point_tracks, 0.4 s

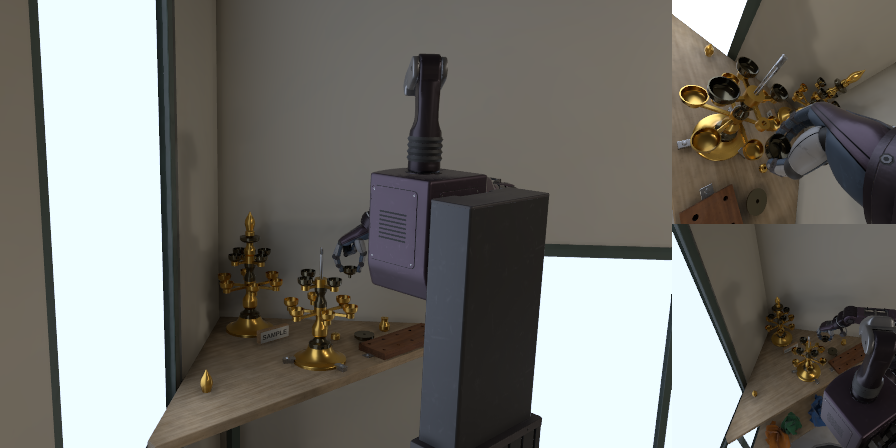R 36 111 1831, -2 98 21, -98 -6 19, 30, tips 13 18 104, 20 60 105, 6 60 105, -8 35 48, -18 34 43. Base. Camera 704, 2 -98 -20
0: (350.2, 220.7, 1.806)
1: (358.7, 267.3, 1.826)
2: (339.5, 265.8, 1.835)
3: (0.013, 0.018, 0.104)
4: (0.020, 0.060, 0.105)
5: (0.006, 0.060, 0.105)
6: (-0.008, 0.035, 0.048)
7: (-0.018, 0.034, 0.043)
base: (0.000, 0.000, 0.000)

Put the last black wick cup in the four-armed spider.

0: (336.2, 218.1, 1.778)
1: (341.8, 265.5, 1.798)
2: (328.2, 264.1, 1.808)
3: (0.014, 0.035, 0.100)
4: (0.019, 0.050, 0.103)
5: (0.005, 0.051, 0.103)
6: (-0.008, 0.035, 0.047)
